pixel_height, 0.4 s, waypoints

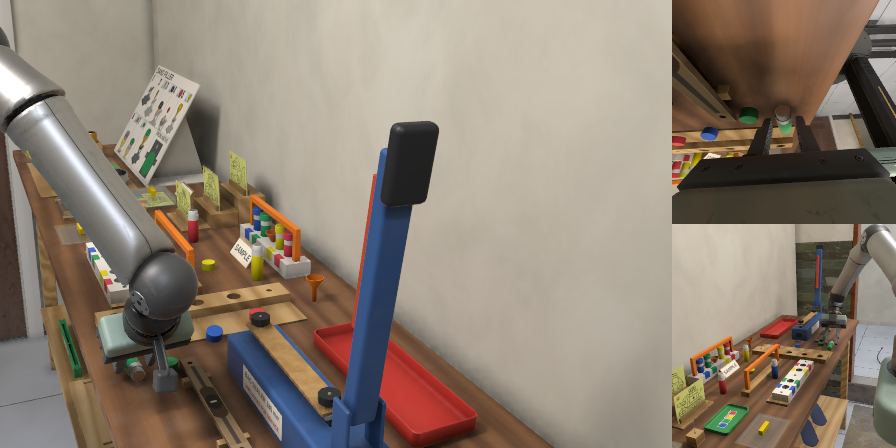R -257 512 857, -34 77 54, -85 0 -53, 33. Base. Camera 537, 2 33 94, 100 -5 0

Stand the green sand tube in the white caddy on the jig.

R134364019500501501499 B499500500
